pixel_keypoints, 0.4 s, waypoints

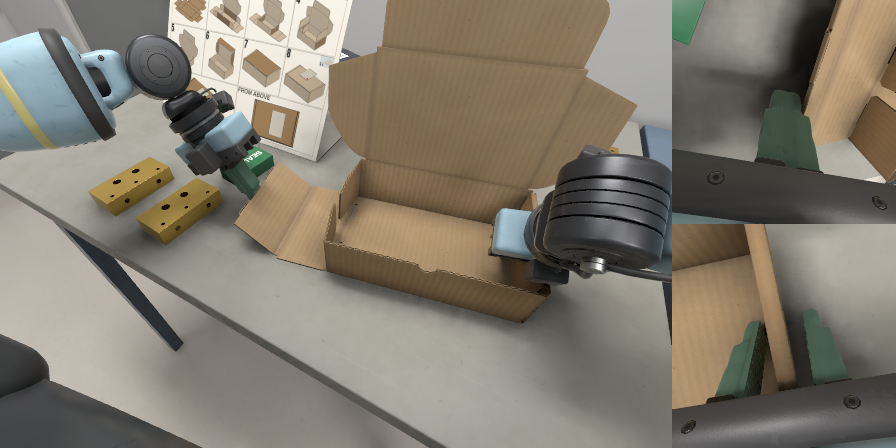R 255 42 444, 25 24 94, 94 16 -29, 30. L -124 -44 513, 47 71 53, 83 -14 -54, 0. Base. Head 19 47. Camera 378, 0 -68 -73

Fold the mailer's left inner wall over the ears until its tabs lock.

R711528532662545524701556523 L379342462456425401430449466 B500500500 E499500
